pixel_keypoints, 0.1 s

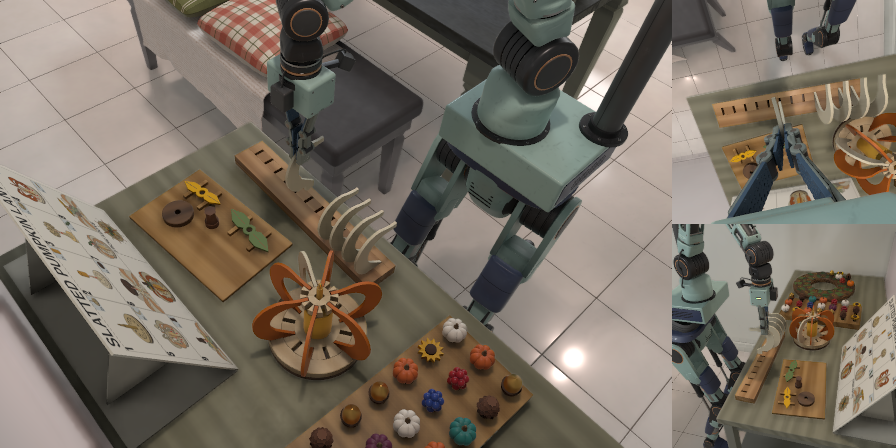R -64 -128 1052, -6 61 79, 72 57 -39, 4. Base. Camera 939, 6 -61 -79

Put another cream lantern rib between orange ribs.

R466306479461383480470390483 B500500500
